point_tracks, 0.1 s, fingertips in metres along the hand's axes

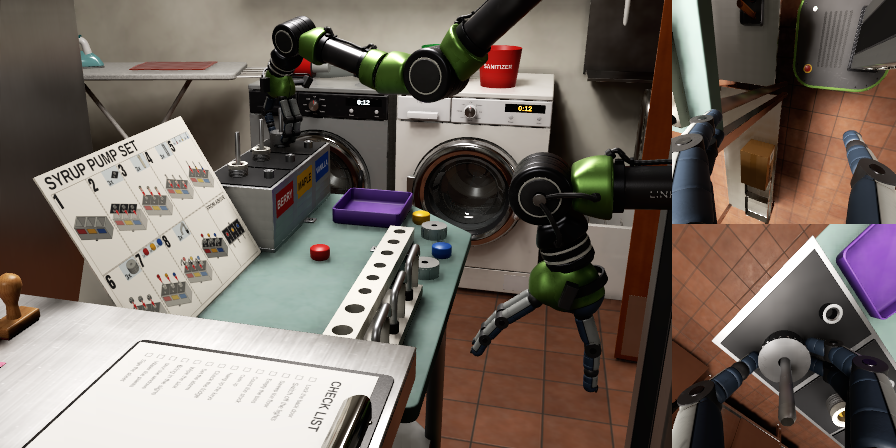R -128 -208 1668, 1 94 34, 60 26 -75, 47, tips 0 -33 145, 12 31 146, -12 31 146. L 259 178 940, -24 89 39, 94 32 -16, 126, tips 0 75 145, 12 -74 147, -12 -74 147. Base. Camera 1340, -1 -94 -34
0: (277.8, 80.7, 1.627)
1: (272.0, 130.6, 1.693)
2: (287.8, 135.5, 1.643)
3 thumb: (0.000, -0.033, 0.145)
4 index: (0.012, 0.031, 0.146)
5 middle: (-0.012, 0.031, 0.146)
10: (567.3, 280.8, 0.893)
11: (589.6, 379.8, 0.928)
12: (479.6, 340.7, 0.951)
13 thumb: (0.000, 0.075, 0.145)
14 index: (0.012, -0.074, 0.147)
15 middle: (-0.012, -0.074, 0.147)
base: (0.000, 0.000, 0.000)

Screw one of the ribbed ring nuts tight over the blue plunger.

0: (278.2, 81.2, 1.628)
1: (276.6, 131.4, 1.690)
2: (283.7, 135.6, 1.649)
3 thumb: (0.000, 0.004, 0.129)
4 index: (0.012, 0.003, 0.137)
5 middle: (-0.012, 0.002, 0.137)
10: (567.1, 280.9, 0.893)
11: (589.4, 379.8, 0.928)
12: (479.5, 340.8, 0.951)
